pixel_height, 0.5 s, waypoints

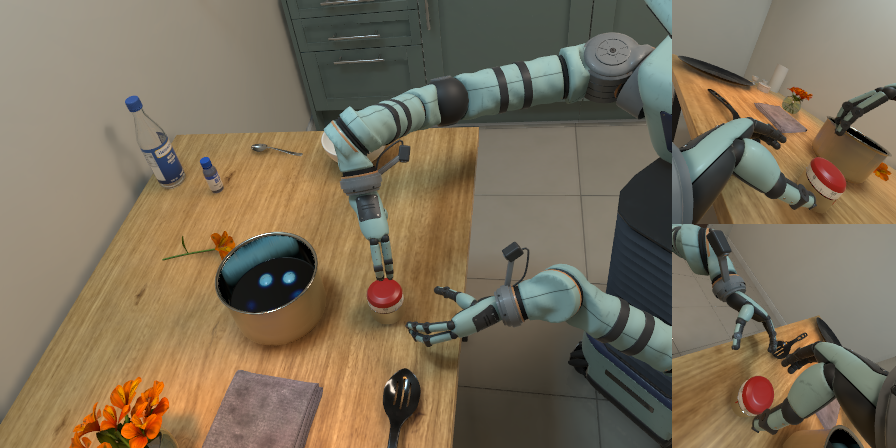R -69 745 661, -1 100 1, 6 1 -100, 70, tips 13 -2 105, 18 81 105, 3 80 105. L -10 808 588, -76 29 58, 60 0 80, 71, tips 13 2 105, 18 -81 106, 4 -81 106. Camera 874, -14 70 70, 98 19 0

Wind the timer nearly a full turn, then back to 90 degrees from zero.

R385229165499524500501t500500500i500500500m500500500 L434306083500500500501t500500500i500500500m500500500
